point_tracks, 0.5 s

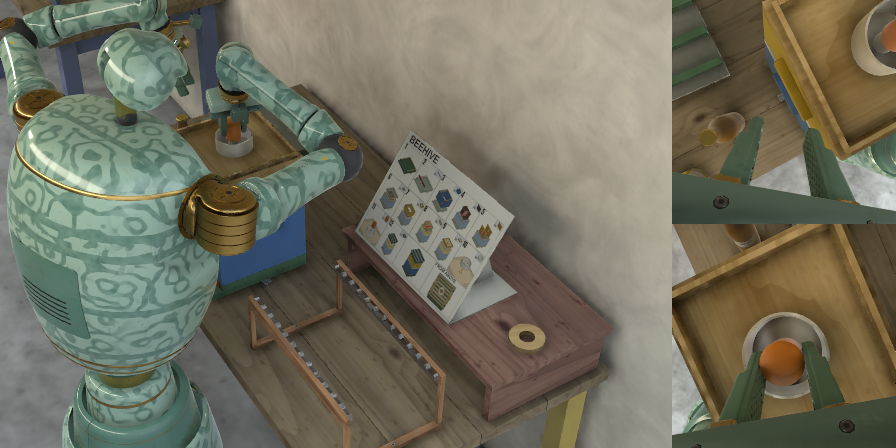R -221 -207 2306, -10 53 84, 94 -22 25, 32. L -335 -309 2388, 34 76 55, -15 63 -76, 37. Base. Camera 1664, 0 -77 -64
0: (233.6, 91.4, 2.205)
1: (220.4, 129.0, 2.299)
2: (244.0, 124.2, 2.313)
10: (161.6, 38.0, 2.321)
11: (181.3, 90.9, 2.366)
12: (187.9, 77.4, 2.409)
base: (0.000, 0.000, 0.000)

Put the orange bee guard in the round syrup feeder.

0: (234.3, 100.2, 2.218)
1: (222.5, 136.9, 2.313)
2: (243.4, 132.7, 2.325)
10: (161.7, 38.0, 2.321)
11: (181.3, 90.9, 2.366)
12: (188.0, 77.4, 2.409)
